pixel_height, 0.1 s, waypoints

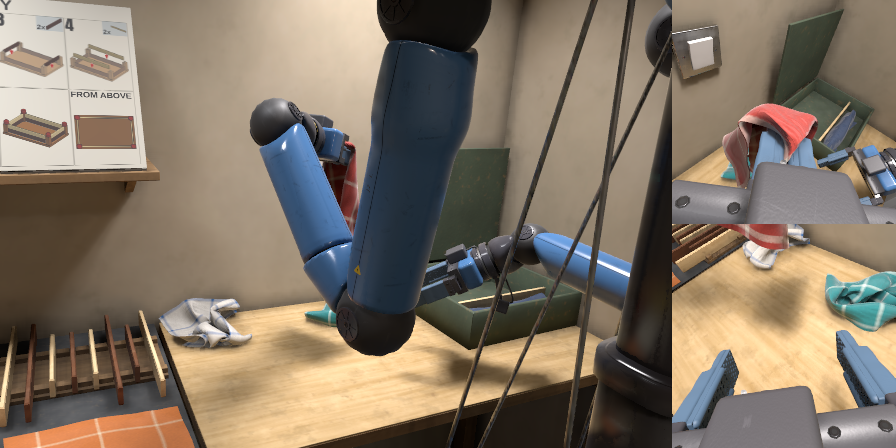R 180 398 1022, -84 51 19, 22 0 97, 94. L 16 150 1027, 45 31 84, 88 0 -47, 7. Base. Camera 549, 1 26 97, 100 -5 0

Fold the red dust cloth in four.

R413285157499500498489 L339156398500500500501 B500500500
